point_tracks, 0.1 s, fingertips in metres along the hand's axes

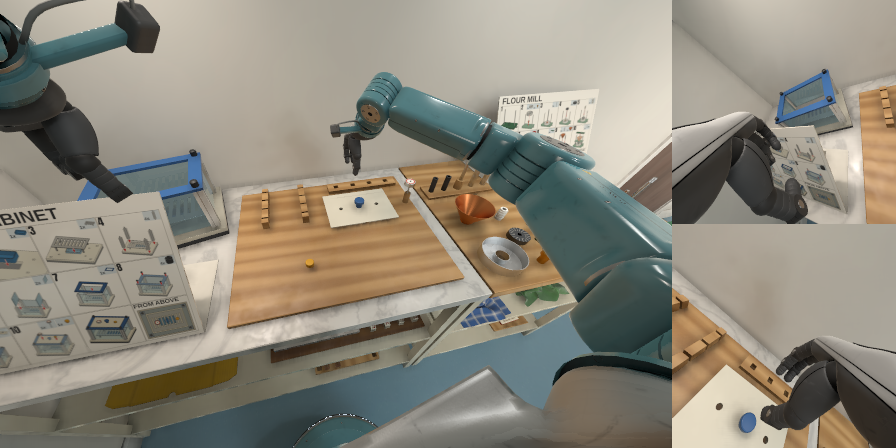R 47 -167 628, 0 70 72, -18 -71 68, 47, tips 15 16 125, 24 77 126, 6 78 126. L -269 -41 267, 1 70 72, 84 39 -38, 30, tips 16 -16 107, 16 -78 107, 6 -44 74. Base. Head -22 46. Camera 506, 0 -70 -72
0: (354.6, 119.3, 0.541)
1: (354.7, 169.8, 0.605)
2: (349.2, 157.3, 0.650)
3 thumb: (0.015, 0.016, 0.125)
4 index: (0.024, 0.077, 0.126)
5 middle: (0.006, 0.078, 0.126)
10: (0.9, 68.1, 0.181)
11: (118.9, 195.4, 0.257)
12: (99.9, 181.6, 0.276)
13 thumb: (0.016, -0.016, 0.107)
14 index: (0.016, -0.078, 0.107)
15 middle: (0.006, -0.044, 0.074)
base: (0.000, 0.000, 0.000)
head: (-0.381, 0.798)

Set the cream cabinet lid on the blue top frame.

0: (358.8, 138.8, 0.573)
1: (358.7, 184.9, 0.637)
2: (352.8, 171.9, 0.682)
15 middle: (0.006, -0.044, 0.073)
